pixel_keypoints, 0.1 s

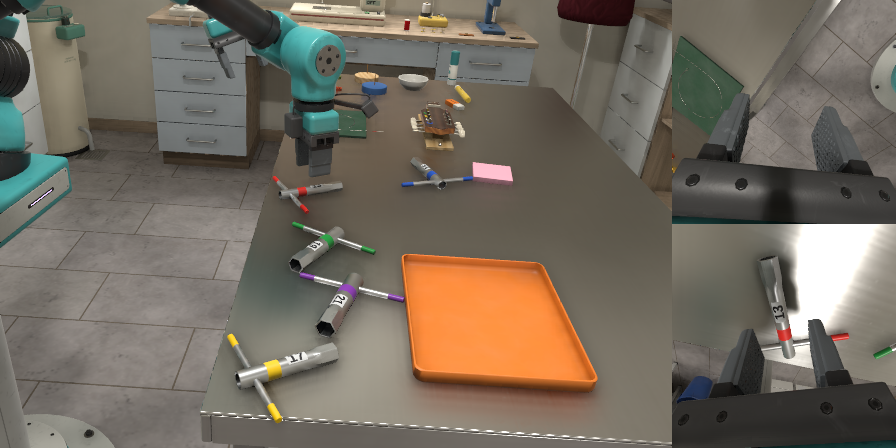R -40 -107 1123, -3 88 47, 45 43 -78, 43. L -179 -314 1263, 31 87 38, -89 41 -22, 59. Camera 497, 6 -88 -47

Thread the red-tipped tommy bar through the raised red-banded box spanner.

R458283461457376472476398458 L387172500
